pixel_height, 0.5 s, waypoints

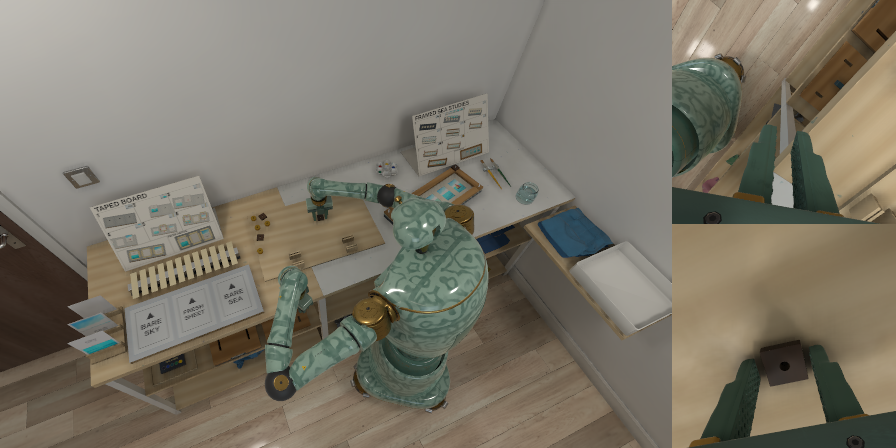R -87 1362 1003, 0 100 0, 98 0 18, 41. L -145 1236 515, -1 100 0, -75 0 66, 14. Base. Camera 1382, -1 82 58, 100 1 0

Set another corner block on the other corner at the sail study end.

R319216019500500500460 L298306146 B500499500
